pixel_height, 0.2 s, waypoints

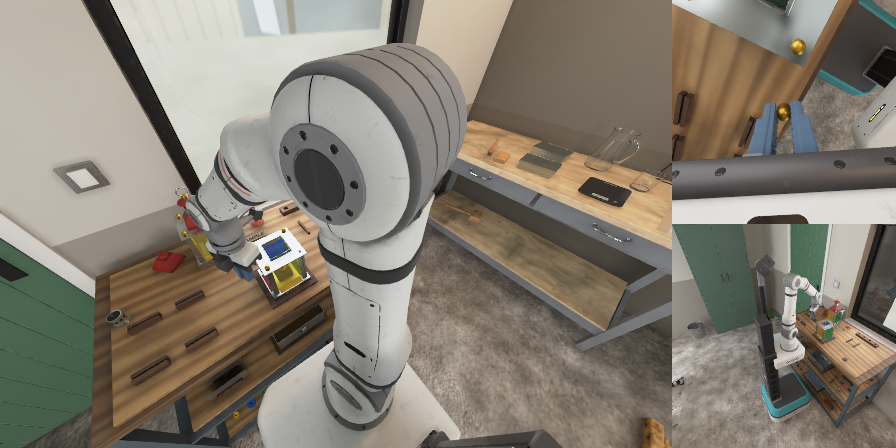R -232 495 321, -1 100 0, 91 1 -40, 13. Base. Camera 707, 0 70 72, 100 0 0

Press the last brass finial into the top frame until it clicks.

R263258228501500499487 B500500500
